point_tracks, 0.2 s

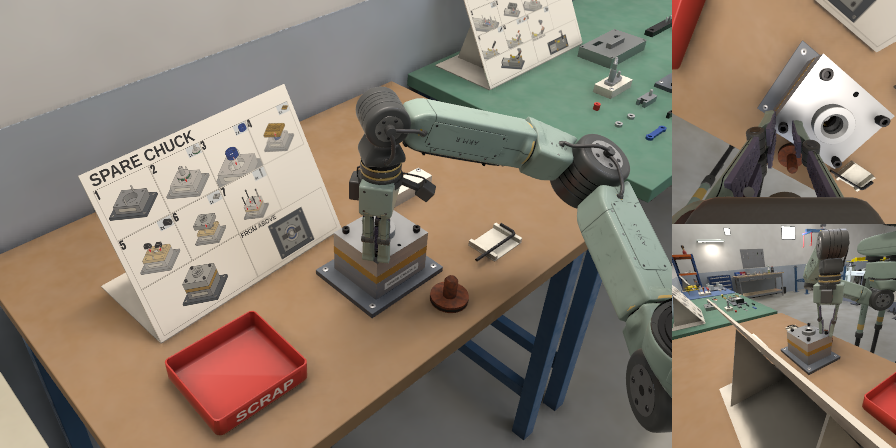R 70 37 1170, 1 78 62, 23 -61 76, 20. Base. Camera 880, -1 -78 -63
0: (379.2, 186.5, 1.095)
1: (374.7, 252.8, 1.155)
2: (379.2, 237.4, 1.185)
base: (0.000, 0.000, 0.000)

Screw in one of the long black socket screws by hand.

0: (379.3, 186.5, 1.095)
1: (375.8, 248.9, 1.162)
2: (378.1, 241.0, 1.178)
